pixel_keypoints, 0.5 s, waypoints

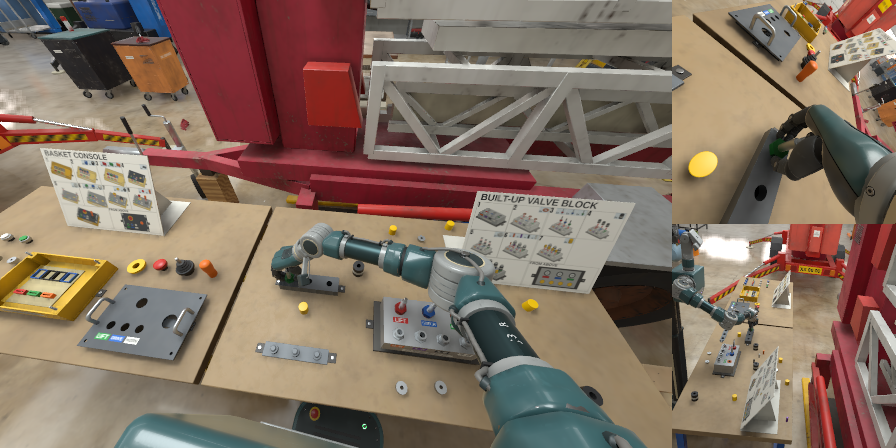R -152 169 718, 0 65 76, -99 -9 8, 27, tips 15 24 124, 24 66 125, 6 65 125, -10 40 66, -21 39 59. Base. Camera 699, 0 -65 -76

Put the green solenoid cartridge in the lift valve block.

R445545491456576493447575491t502522495i499490498m500492497r500500495l501501495 B500500500
